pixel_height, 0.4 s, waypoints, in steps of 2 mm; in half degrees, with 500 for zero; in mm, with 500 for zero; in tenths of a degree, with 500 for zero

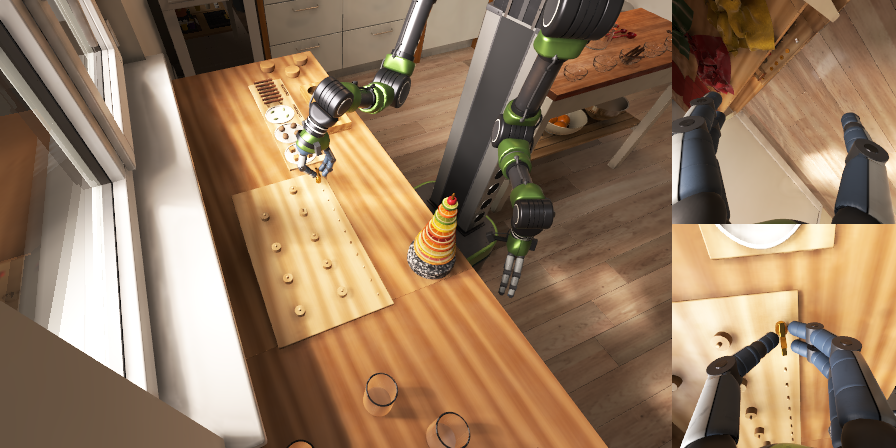R -54 749 773, 8 100 3, 92 -9 39, 11, tips 0 -14 146, 12 13 147, -12 14 146. L 482 922 521, -8 89 -45, 40 45 80, 126, tips 0 75 145, 12 -74 147, -12 -74 147. Base. Camera 1640, 0 79 61, 100 0 0

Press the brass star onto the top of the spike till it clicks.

R317171444500500500489t500506500i500493500m500494500 L506277359 B500500500
